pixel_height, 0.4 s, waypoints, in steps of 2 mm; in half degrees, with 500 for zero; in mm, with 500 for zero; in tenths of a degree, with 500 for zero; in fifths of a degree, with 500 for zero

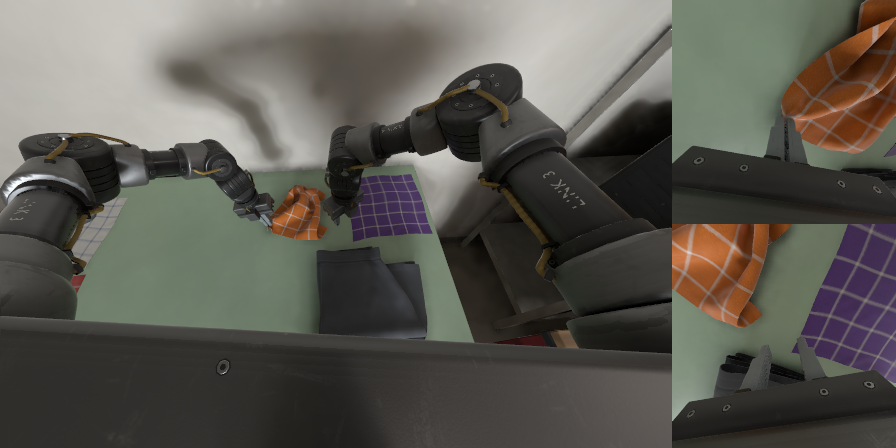R 20 617 411, -1 100 9, 78 -5 62, 36. L -233 679 434, 20 98 1, 98 -20 7, 2. Base. Head 3 58. Camera 1515, 0 85 53, 100 0 0

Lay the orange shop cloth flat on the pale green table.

R326220434491471498500 L266221418501500490499 B500500500 E499500
